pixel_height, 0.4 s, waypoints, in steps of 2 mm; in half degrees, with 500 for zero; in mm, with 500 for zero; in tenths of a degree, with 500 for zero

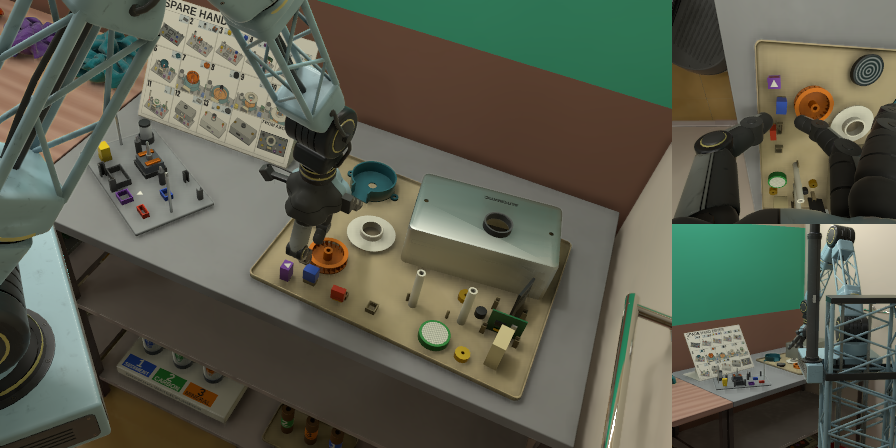R 36 866 784, 2 100 4, 45 -4 89, 28, tips 0 -27 176, 30 122 159, 0 24 178, -30 122 159. Base. Camera 1823, 7 72 69, 100 -9 0

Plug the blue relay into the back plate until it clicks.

R311266449500501499501t500501500i500503497m500500500r500503497 B500500500
